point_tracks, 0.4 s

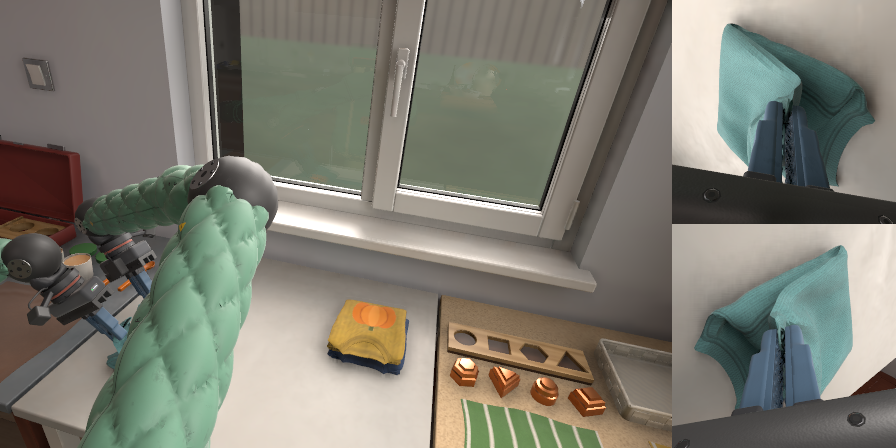R -415 166 922, 46 87 19, 85 -37 -38, 4. L -437 219 815, 51 76 40, -85 37 38, 5. Base. Camera 686, 7 -89 -46
0: (120.8, 251.3, 0.899)
1: (147.2, 298.3, 0.926)
2: (154.5, 295.0, 0.917)
10: (69.4, 291.0, 0.767)
11: (112.0, 334.4, 0.820)
12: (119.9, 331.1, 0.810)
base: (0.000, 0.000, 0.000)

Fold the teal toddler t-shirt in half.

0: (120.7, 262.4, 0.914)
1: (147.0, 308.3, 0.940)
2: (154.3, 305.0, 0.931)
10: (70.4, 303.3, 0.782)
11: (112.3, 345.1, 0.834)
12: (120.2, 341.8, 0.824)
base: (0.000, 0.000, 0.001)
